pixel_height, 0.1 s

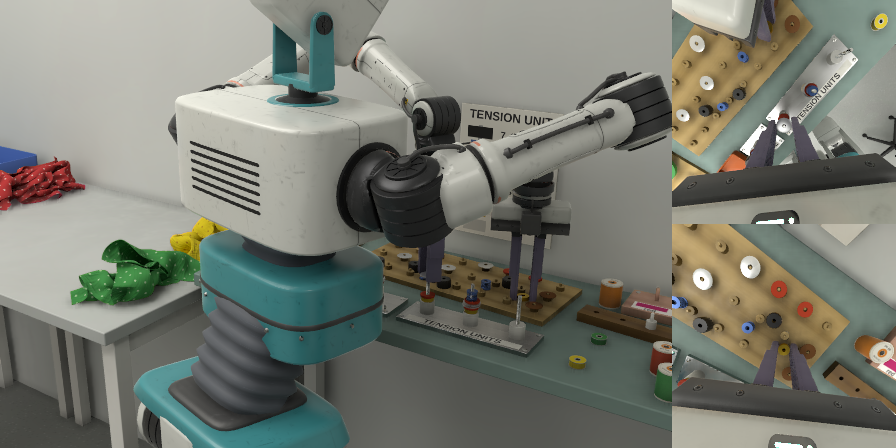R 330 563 1269, 0 100 0, 98 0 -20, 21. L 158 501 1220, 0 100 0, 24 0 -97, 28. Base. Camera 585, 0 33 95, 100 0 0

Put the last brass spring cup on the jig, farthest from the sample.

R523291022500500500494 L428277070500500500494 B500500500
